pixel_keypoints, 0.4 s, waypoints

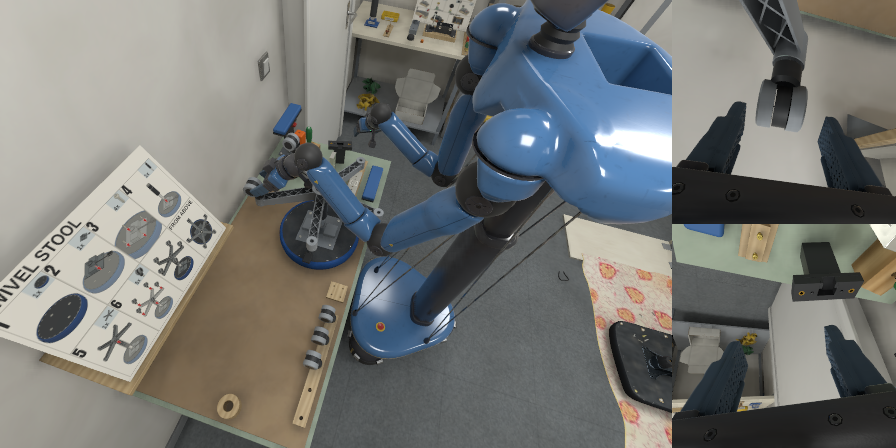R 124 -398 1345, -17 0 99, -98 13 -17, 72. L -237 -128 973, -73 23 64, -24 80 -56, 68. Base. Camera 1129, 7 -57 -82

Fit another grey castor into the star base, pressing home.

R535348500 L453460450424490463436458462 B500500500
